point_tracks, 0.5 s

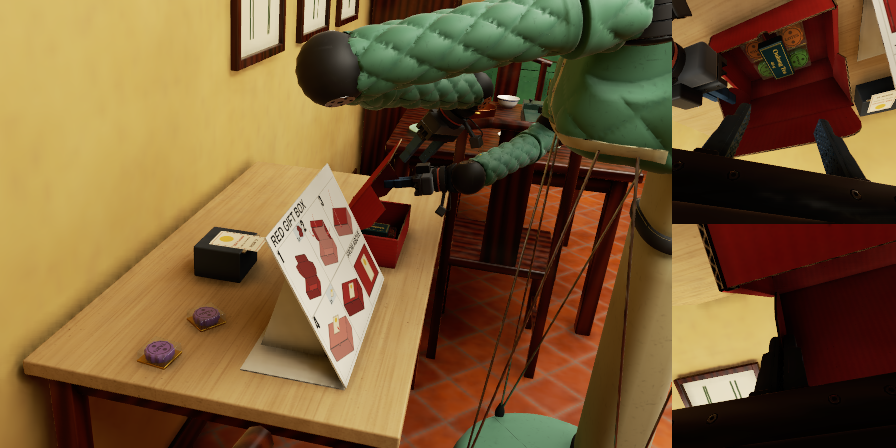R 142 -108 1712, -96 6 28, -25 35 -90, 3. L 188 -160 1525, -55 64 54, -66 6 -75, 70. Base. Camera 696, 6 -92 -39
0: (433.2, 179.1, 1.679)
1: (388.8, 181.2, 1.723)
2: (387.4, 183.7, 1.702)
10: (446.6, 118.8, 1.461)
11: (403.2, 155.2, 1.492)
12: (424.8, 156.1, 1.559)
base: (0.000, 0.000, 0.000)

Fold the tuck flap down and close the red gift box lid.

0: (432.8, 179.3, 1.679)
1: (388.6, 181.5, 1.724)
2: (387.0, 184.3, 1.701)
10: (419.2, 80.5, 1.473)
11: (381.4, 120.8, 1.520)
12: (414.5, 129.2, 1.552)
